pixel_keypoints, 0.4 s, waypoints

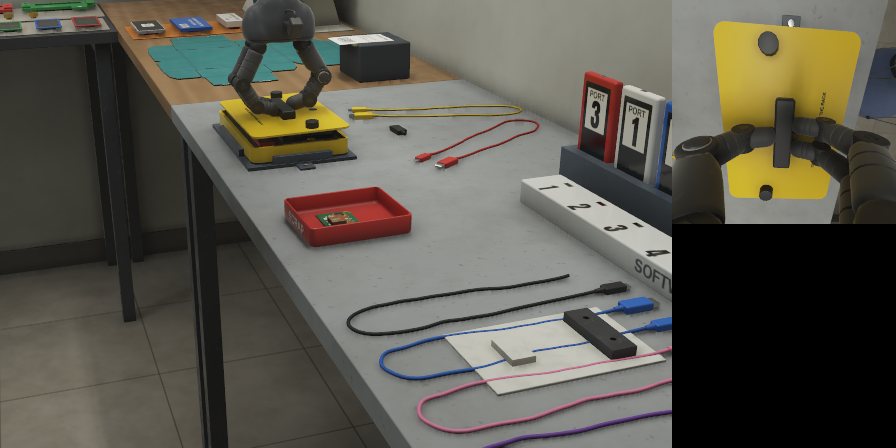R -87 -176 1444, 0 93 37, -95 12 -30, 16, tips 0 -21 158, 15 18 160, -15 18 160. Base. Camera 1278, -1 -93 -37

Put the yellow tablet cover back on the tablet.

R443219501451332499438334502t500516492i500486493m500486493 B500500500
